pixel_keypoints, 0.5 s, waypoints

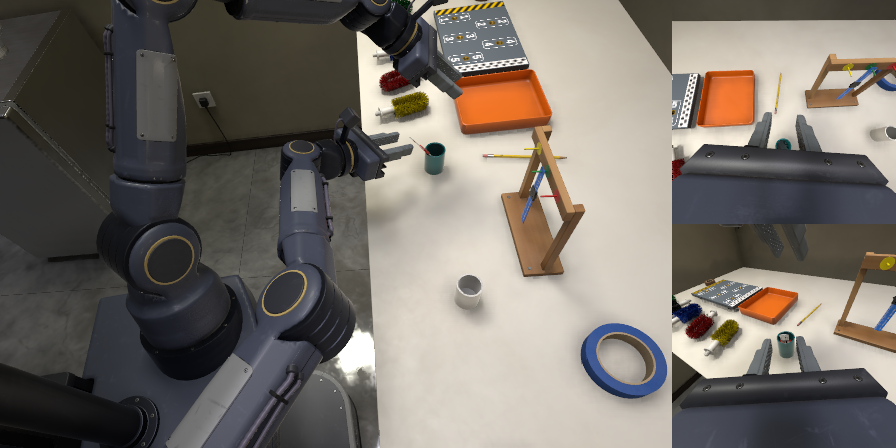R 126 -158 824, 84 -26 47, 52 65 -56, 34. L 216 -257 762, 78 41 48, -12 85 -51, 34. Camera 747, -15 -55 -82

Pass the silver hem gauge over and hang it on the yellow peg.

R527391521568365516582384522 L571229500
